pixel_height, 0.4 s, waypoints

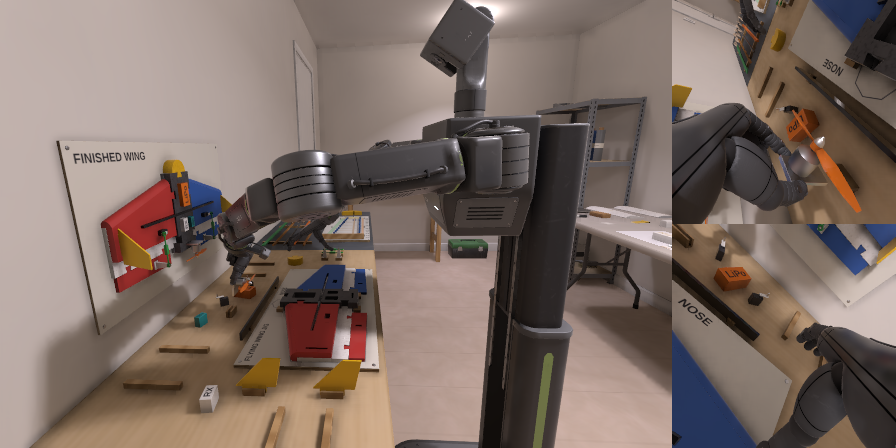R -94 336 1042, 0 100 -1, -100 0 8, 81, tips 13 -31 90, 18 109 90, 3 110 91, -11 110 88, -25 103 72. L -267 321 797, -40 92 3, -9 -1 -100, 15, tips 13 -19 104, 13 -56 105, 5 -37 55, -8 -34 50, -18 -33 45. Base. Camera 426, -1 23 97, 100 3 0

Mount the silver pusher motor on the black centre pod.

R310251089500500500500t500500500i500500500m500500500r500500500l499501498 L274269120505501497485t501482495i503518494m500499498r500499498l500499499 B500500500
